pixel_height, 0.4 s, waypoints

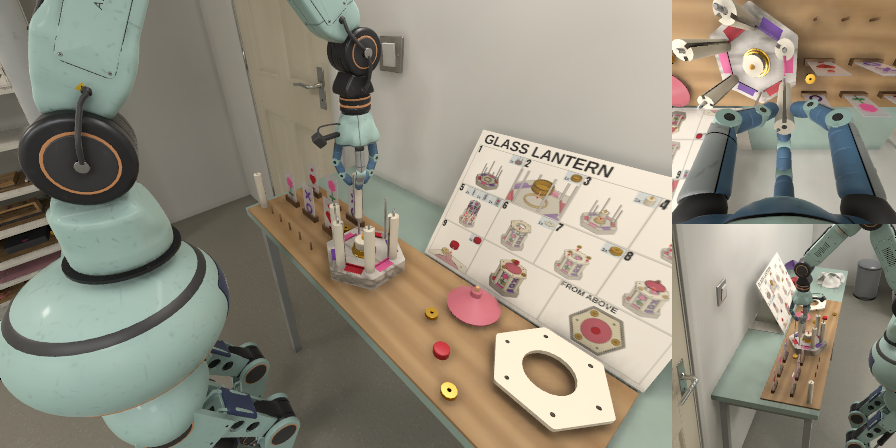R 23 325 620, -1 100 0, -11 0 99, 17, tips 0 -16 146, 15 8 146, -15 8 146. Base. Camera 513, -4 58 81, 100 7 0

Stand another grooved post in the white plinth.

R357198141500500500485t500506497i492496496m507497497
